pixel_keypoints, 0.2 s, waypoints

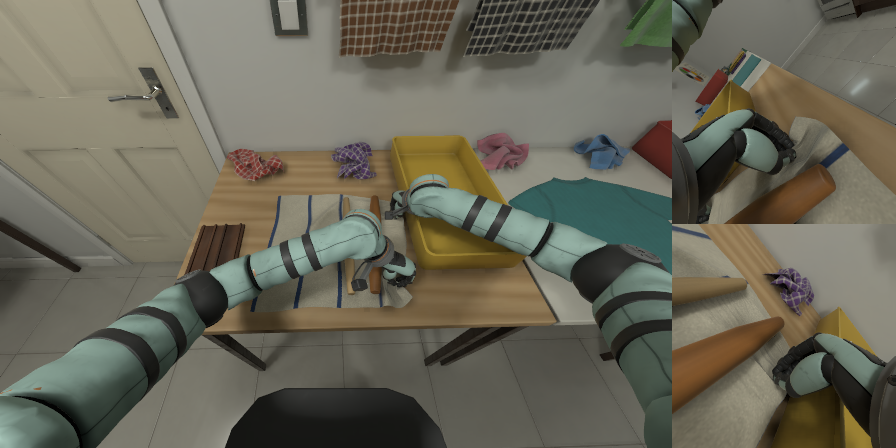R 170 -22 698, 0 62 78, -9 -78 62, 0, tips 13 39 101, 18 45 104, 3 46 104. L 138 136 571, 1 62 78, -100 1 0, 0, tips 14 -37 101, 18 -48 104, 4 -49 103. Base. Head 0 43. Camera 543, 0 -62 -78

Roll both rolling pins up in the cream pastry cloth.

R567441502559494498557483505t502510496i499492497m500497499 L568547506552585505561585505t501490495i499509497m500503499 B500500500
